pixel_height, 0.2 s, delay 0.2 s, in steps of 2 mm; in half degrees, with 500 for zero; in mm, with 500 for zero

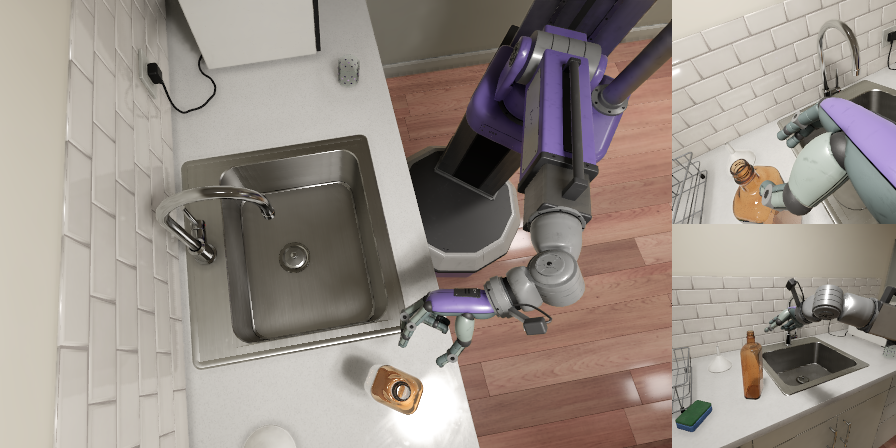R 140 710 24, -40 57 -71, -87 0 49, 52, tips 15 14 122, 23 81 123, 6 81 123, -8 32 78, -18 32 70. Camera 1911, -1 95 32, 100 1 0

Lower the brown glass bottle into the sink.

R419352597500500500501t500500500i500500500m500500500r500500500l500500500
